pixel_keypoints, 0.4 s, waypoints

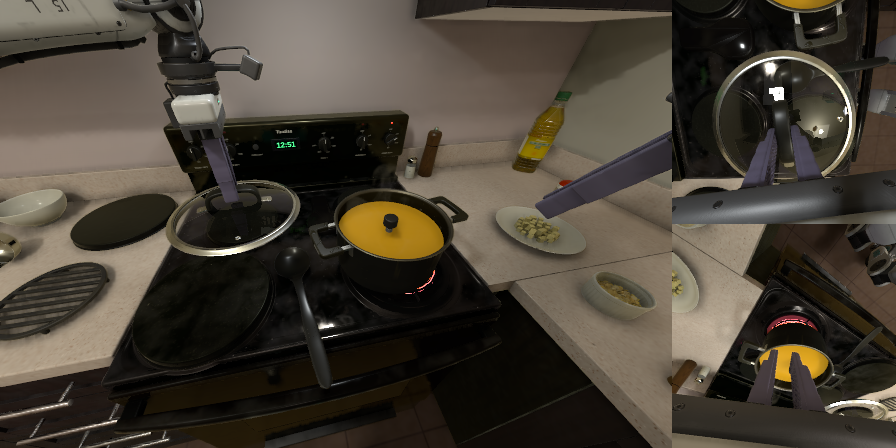R 295 -28 301, -29 44 85, -80 38 -47, 20. L -202 -63 430, 0 77 63, 32 60 -73, 22. Base. Head 0 39. Camera 433, 0 -78 -63

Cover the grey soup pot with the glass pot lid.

R863363496723461497712476497 L372348494396453508395442484 B500500376
